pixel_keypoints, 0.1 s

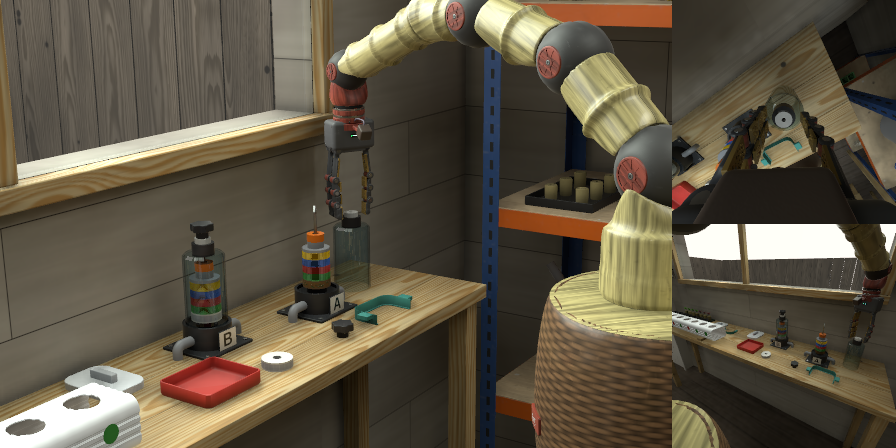R 30 -37 2221, 2 97 26, 91 -13 38, 54. Base. Camera 695, -2 -97 -25

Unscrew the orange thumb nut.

R510354490493443494529439487 B500500500
